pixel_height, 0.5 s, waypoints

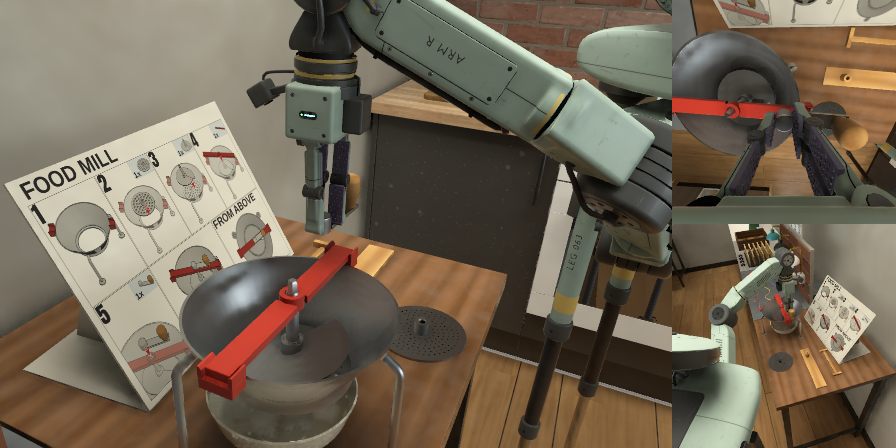R -6 262 572, 0 100 -1, 36 0 93, 21. Base. Camera 497, 2 44 90, 100 -4 0

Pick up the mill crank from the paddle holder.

R293251228498501501479 B500500500
